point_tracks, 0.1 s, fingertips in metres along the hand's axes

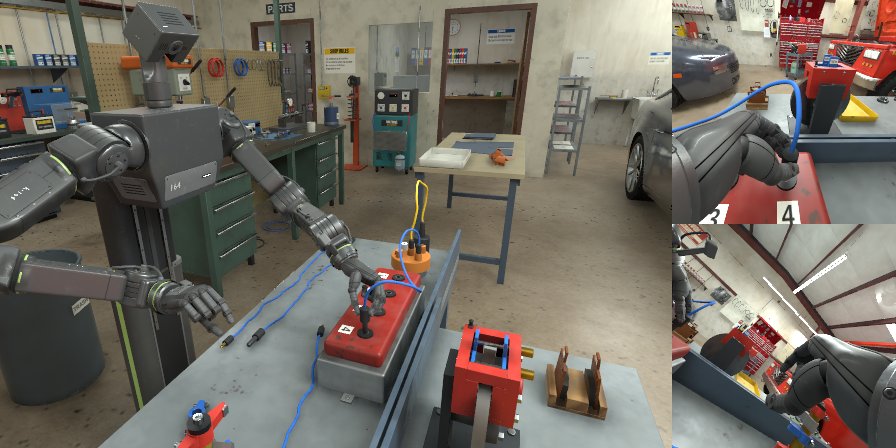R -205 182 763, 70 70 -14, 53 -64 -55, 21, tips 13 16 104, 13 63 106, 5 36 63, -8 34 56, -18 32 50. L 61 180 880, -8 92 -38, -99 -3 12, 14, tips 12 -25 105, 21 -51 106, 5 -52 105, -9 -36 47, -18 -35 43. Base. Camera 647, -2 -94 -35
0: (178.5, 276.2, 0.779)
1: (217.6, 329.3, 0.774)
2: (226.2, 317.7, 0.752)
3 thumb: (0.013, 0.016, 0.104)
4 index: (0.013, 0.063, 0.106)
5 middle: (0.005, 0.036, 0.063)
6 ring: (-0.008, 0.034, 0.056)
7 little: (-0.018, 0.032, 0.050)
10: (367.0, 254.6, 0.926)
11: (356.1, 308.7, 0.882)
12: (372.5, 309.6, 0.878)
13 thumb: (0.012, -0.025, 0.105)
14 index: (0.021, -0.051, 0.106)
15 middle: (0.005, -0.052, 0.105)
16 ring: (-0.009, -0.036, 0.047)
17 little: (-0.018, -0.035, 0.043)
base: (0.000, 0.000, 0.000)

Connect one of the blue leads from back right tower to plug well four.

0: (178.4, 276.2, 0.779)
1: (217.5, 329.4, 0.774)
2: (226.2, 317.6, 0.751)
3 thumb: (0.013, 0.017, 0.104)
4 index: (0.013, 0.063, 0.105)
5 middle: (0.005, 0.037, 0.062)
6 ring: (-0.008, 0.034, 0.055)
10: (367.2, 256.6, 0.928)
11: (359.7, 311.0, 0.883)
12: (369.3, 311.5, 0.881)
13 thumb: (0.016, -0.052, 0.094)
14 index: (0.018, -0.035, 0.100)
15 middle: (0.005, -0.041, 0.101)
